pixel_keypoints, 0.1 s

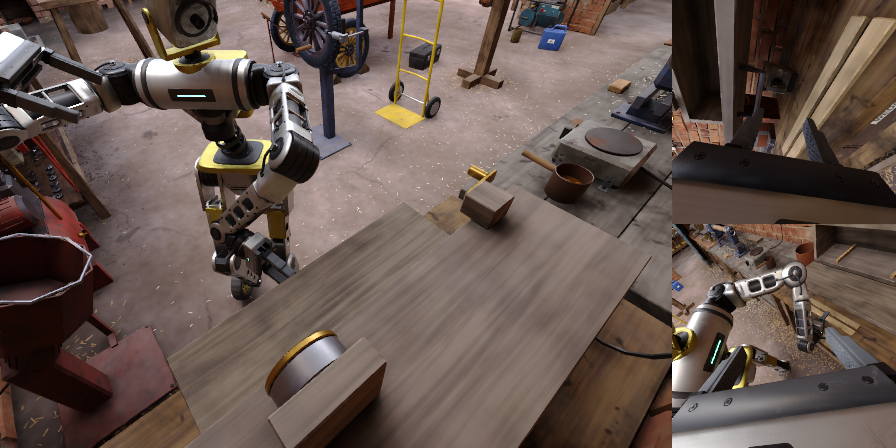R -438 -224 554, 83 25 50, 12 79 -60, 110. L -111 130 754, 79 56 -24, -16 57 80, 56. Camera 1550, -3 -68 -73

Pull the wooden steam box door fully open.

R154254500 L414535502449589505452569505
